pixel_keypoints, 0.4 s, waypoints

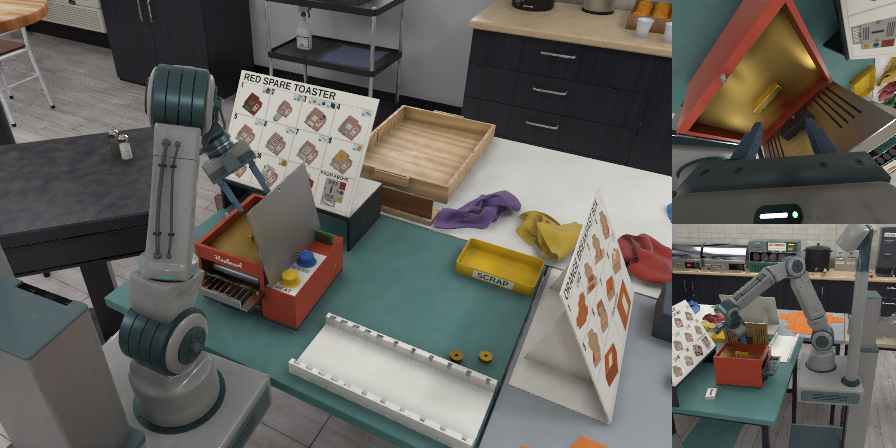R -188 -59 1248, 51 82 28, 82 -56 14, 62. Base. Camera 913, 0 -82 -58

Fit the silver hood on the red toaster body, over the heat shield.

R383402510397492486439438513 B500500500
